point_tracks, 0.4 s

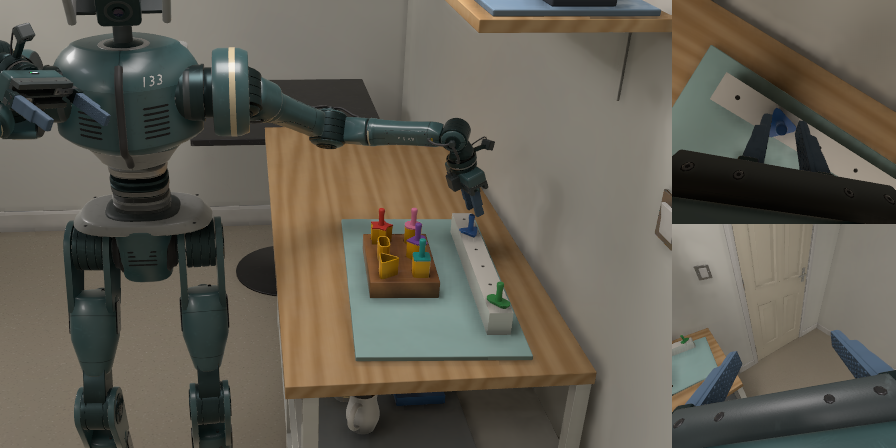R -410 -164 1303, 78 54 -32, -47 17 -86, 110. L 334 -39 2002, 30 78 54, 38 43 -82, 30. Base. Camera 1797, 2 -89 -45
0: (23.6, 81.5, 1.341)
1: (103.4, 116.3, 1.359)
2: (41.4, 121.0, 1.246)
10: (462.8, 165.7, 1.936)
11: (479.0, 210.9, 1.981)
12: (468.2, 202.4, 2.022)
base: (0.000, 0.000, 0.000)

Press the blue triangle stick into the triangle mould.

0: (23.5, 81.5, 1.341)
1: (103.4, 116.4, 1.359)
2: (41.3, 121.1, 1.246)
10: (461.2, 173.0, 1.943)
11: (477.5, 217.8, 1.988)
12: (466.8, 209.2, 2.029)
